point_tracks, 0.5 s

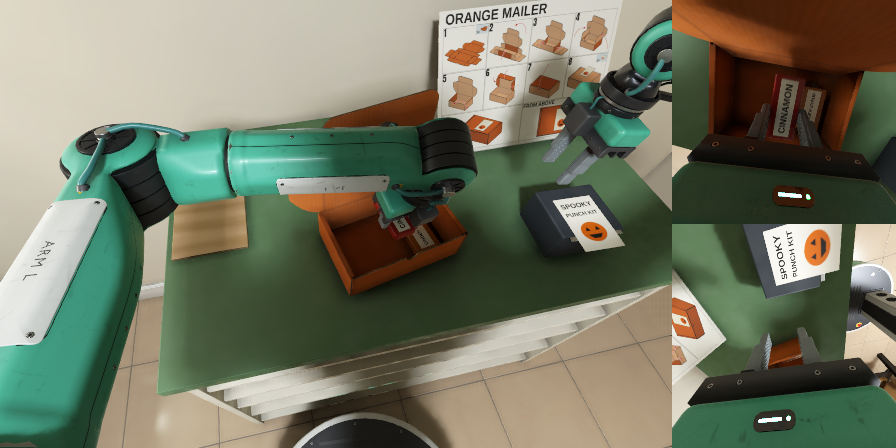R 369 -96 583, -14 57 81, 12 82 -55, 40. L 107 -13 621, -11 33 94, 92 -32 21, 39. Base. Camera 612, -1 -56 -83
0: (614.2, 104.4, 0.485)
1: (549.3, 152.4, 0.600)
2: (566.4, 178.8, 0.566)
10: (417.9, 186.9, 0.509)
11: (410.4, 210.4, 0.628)
12: (380.7, 220.9, 0.615)
base: (0.000, 0.000, 0.000)

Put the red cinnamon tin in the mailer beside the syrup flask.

0: (614.3, 104.4, 0.486)
1: (549.4, 152.4, 0.600)
2: (566.5, 178.8, 0.567)
10: (415.2, 201.9, 0.539)
11: (407.0, 222.0, 0.658)
12: (381.0, 231.6, 0.646)
